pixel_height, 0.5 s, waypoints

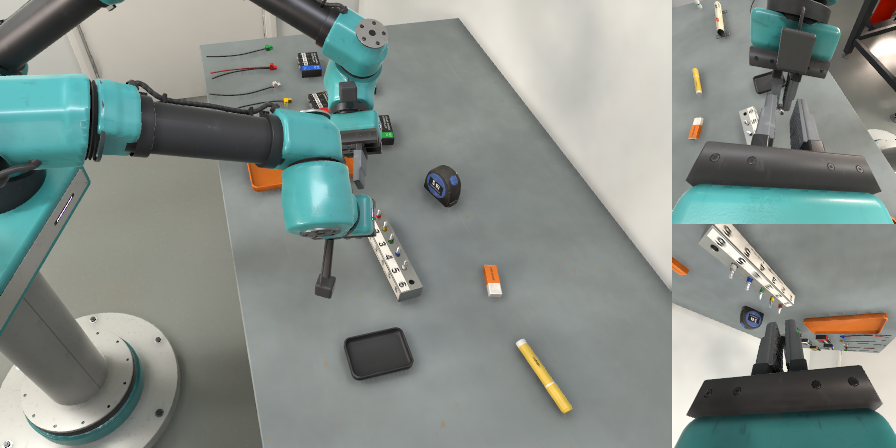R 47 619 502, 28 83 48, -96 26 11, 8. L 41 569 557, -2 38 -93, -96 25 12, 20. Camera 759, 3 77 63, 100 -4 0

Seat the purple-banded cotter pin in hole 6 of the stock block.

R351225140500500500493 L350200165498499500500
